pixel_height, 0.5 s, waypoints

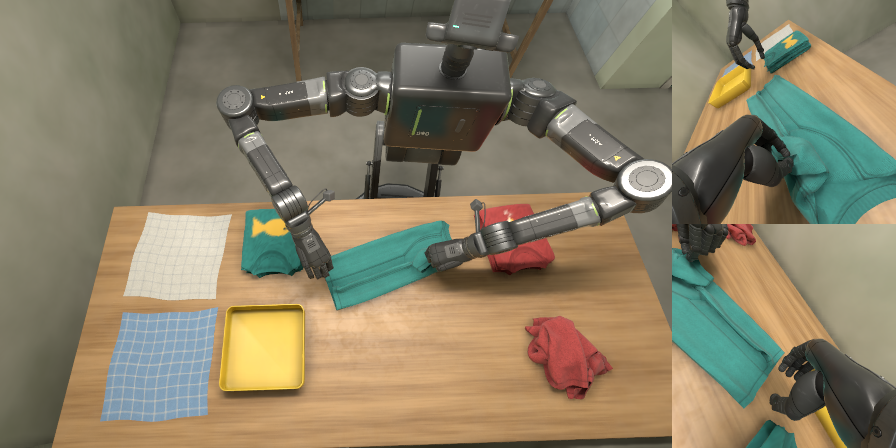R -52 971 335, 0 100 0, 52 0 -85, 35, tips 15 22 124, 21 72 125, 4 72 125, -12 72 122, -28 75 109. L 284 1012 362, -2 99 11, 99 0 15, 0, tips 16 -40 123, 16 -55 124, 7 -45 63, -10 -43 56, -22 -42 51. Base. Camera 1074, -1 91 42, 100 1 0

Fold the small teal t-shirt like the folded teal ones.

R319260103500500500501t500500500i500500500m500500500r500500500l500501500 L436253088488497498500t500494498i500506498m500501501r500500500l501501500
